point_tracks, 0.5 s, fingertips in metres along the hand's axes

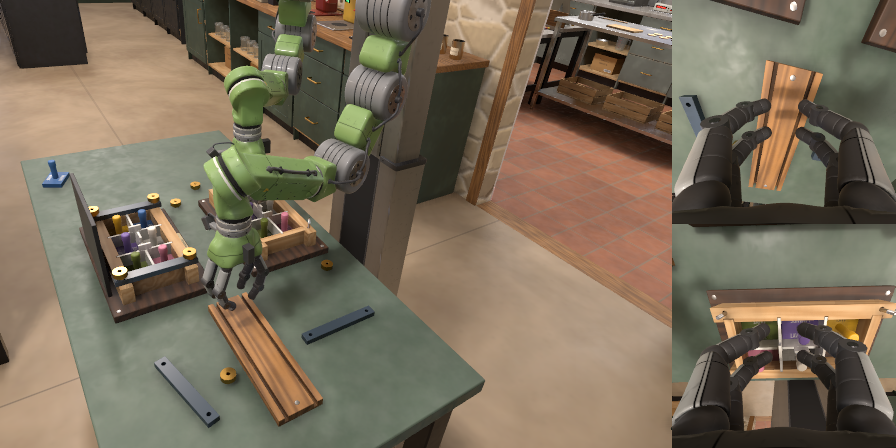R -204 -66 1106, -9 83 55, -56 -50 66, 30, tips 19 -23 147, 18 23 147, -18 23 147, -18 -22 147. L -189 132 898, -9 83 55, 70 -34 63, 30, tips 19 23 146, 18 -23 146, -18 -23 146, -18 23 146. Base. Camera 697, 9 -83 -55
0: (246.8, 147.9, 1.039)
1: (252.2, 199.9, 1.090)
2: (243.0, 190.0, 1.123)
3 thumb: (0.019, -0.023, 0.147)
4 index: (0.018, 0.023, 0.147)
5 middle: (-0.018, 0.023, 0.147)
6 ring: (-0.018, -0.022, 0.147)
10: (233.8, 241.2, 0.832)
11: (246.1, 286.8, 0.914)
12: (224.3, 298.1, 0.883)
13 thumb: (0.019, 0.023, 0.146)
14 index: (0.018, -0.023, 0.146)
15 middle: (-0.018, -0.023, 0.146)
16 ring: (-0.018, 0.023, 0.146)
base: (0.000, 0.000, 0.000)

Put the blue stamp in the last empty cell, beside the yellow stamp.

0: (246.6, 148.1, 1.039)
1: (252.1, 200.2, 1.089)
2: (242.8, 190.2, 1.123)
3 thumb: (0.019, -0.022, 0.147)
6 ring: (-0.018, -0.022, 0.146)
10: (233.3, 241.6, 0.832)
11: (245.8, 287.1, 0.914)
12: (223.8, 298.5, 0.882)
15 middle: (-0.018, -0.022, 0.146)
16 ring: (-0.018, 0.022, 0.146)
base: (0.094, -0.048, 0.001)
